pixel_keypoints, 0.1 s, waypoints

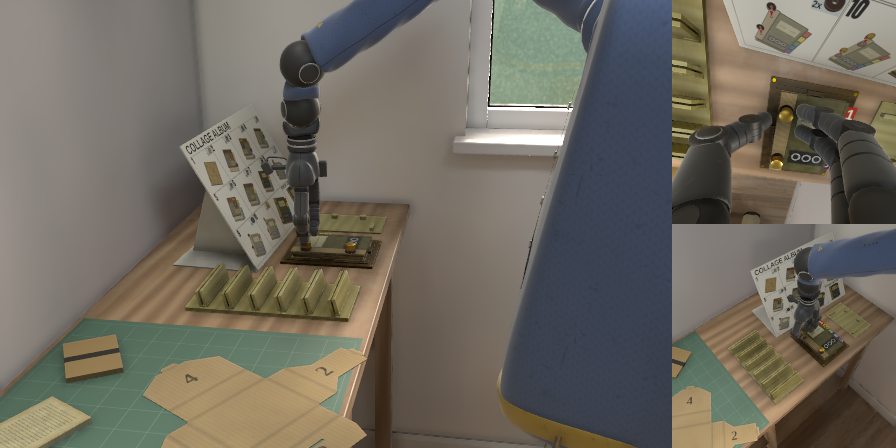R -65 14 1648, 2 93 36, 8 -36 93, 30, tips 0 -27 176, 15 25 178, -15 26 178. Base. Camera 654, -2 -94 -35

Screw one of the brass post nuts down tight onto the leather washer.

R467432500467518502470506498t500504500i500496500m500496500 B500500500
